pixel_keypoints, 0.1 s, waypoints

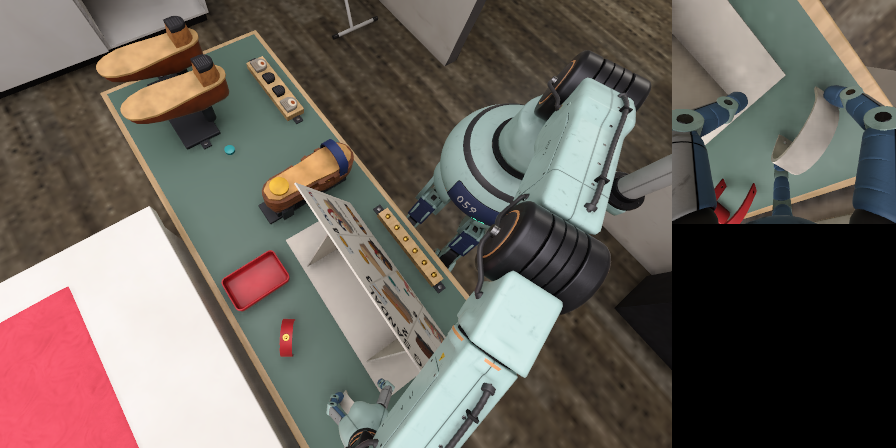R 61 363 624, 9 14 99, -61 79 -6, 90, tips 0 -50 147, 50 24 147, -49 23 146. Base. Camera 746, 7 -34 -94

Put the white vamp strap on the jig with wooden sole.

R530817494545737495514801496t500498499i494504500m504501500 B500500500
